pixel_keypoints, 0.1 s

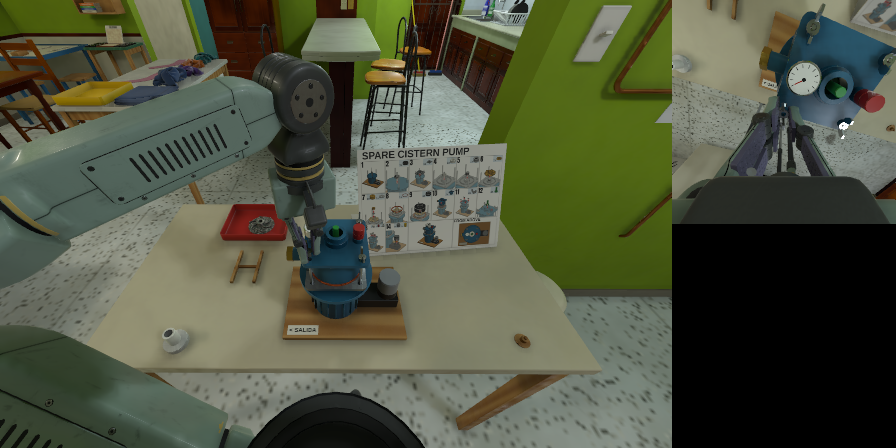R -47 40 450, 0 73 68, 95 -21 23, 11. Base. Head 0 43. Camera 594, 0 -73 -68

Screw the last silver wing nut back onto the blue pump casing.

R466449506465536506479531503 B500500500
